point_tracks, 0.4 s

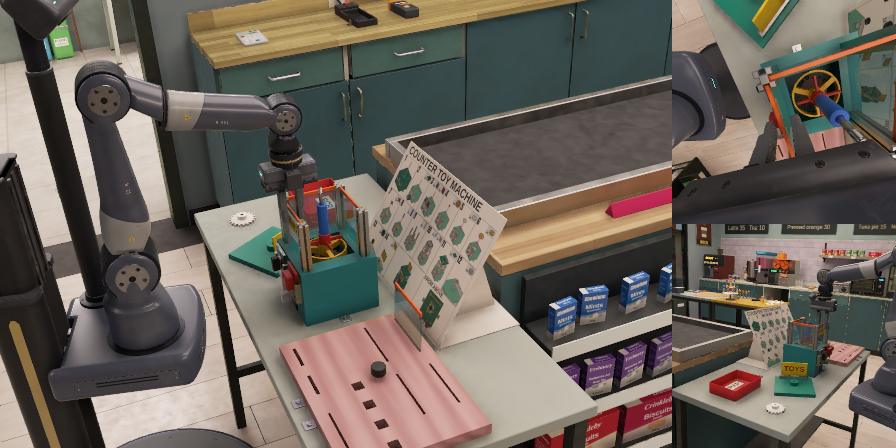R -91 -21 1651, 7 87 50, 93 -23 28, 22. Base. Camera 1805, -7 -87 -50
0: (285.9, 161.3, 1.591)
1: (281.9, 215.3, 1.645)
2: (301.0, 210.7, 1.656)
base: (0.000, 0.000, 0.000)

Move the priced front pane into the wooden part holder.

0: (286.3, 162.3, 1.591)
1: (282.3, 216.3, 1.644)
2: (301.3, 211.7, 1.656)
